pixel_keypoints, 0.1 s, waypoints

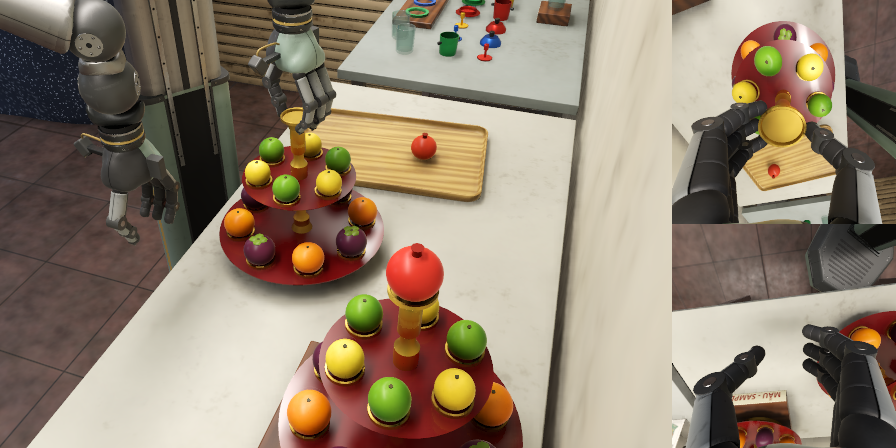R -296 -2 956, 0 77 64, 37 -59 72, 44, tips 0 -31 145, 23 29 146, 0 30 146, -23 29 146. L -65 -182 1019, 0 78 63, -78 -40 49, 49, tips 0 32 145, 23 -28 146, 0 -34 147, -23 -26 146. Base. Camera 1585, 0 -78 -63

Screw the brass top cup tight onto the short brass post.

R293399501296516498322478502t500500500i500500500m500500500r500500500 L457230500448322506473347495t500501500i500499500m500500500r500498500 B500500500
